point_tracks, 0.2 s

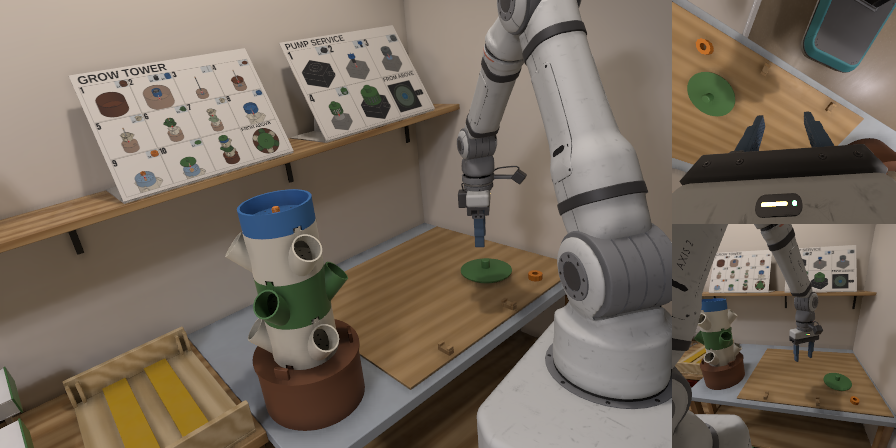R 340 29 1087, 15 92 35, -32 38 -87, 56. Camera 698, -16 -92 -36
0: (477.5, 186.6, 1.044)
1: (480.2, 228.8, 1.120)
2: (478.6, 242.0, 1.054)

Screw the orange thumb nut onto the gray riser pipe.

0: (492.6, 194.2, 1.090)
1: (490.7, 234.2, 1.168)
2: (498.4, 246.9, 1.098)
